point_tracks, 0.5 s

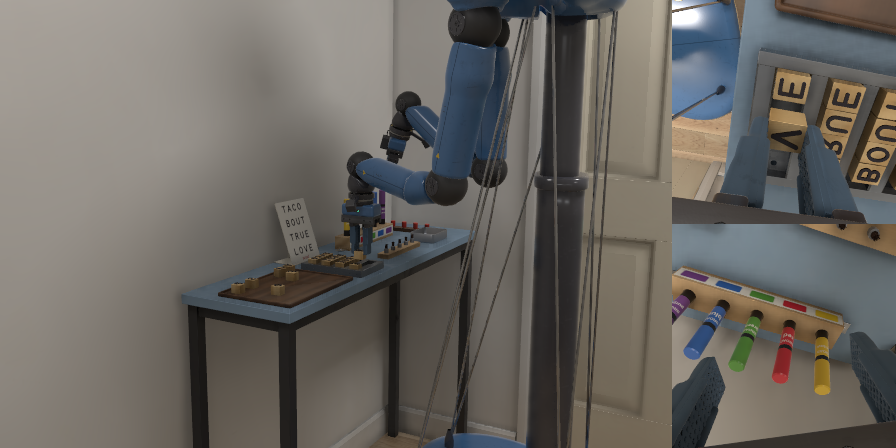R 156 -147 2442, -24 89 38, -11 36 -93, 94. L 67 67 2171, 0 98 19, -86 -9 49, 25. Base. Camera 531, 0 -98 -18
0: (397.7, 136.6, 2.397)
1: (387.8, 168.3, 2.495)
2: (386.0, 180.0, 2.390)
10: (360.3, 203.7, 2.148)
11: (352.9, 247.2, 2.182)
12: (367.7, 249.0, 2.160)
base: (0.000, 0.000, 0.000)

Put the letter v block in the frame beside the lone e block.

10: (359.9, 210.1, 2.151)
11: (356.5, 254.0, 2.178)
12: (363.1, 254.8, 2.168)
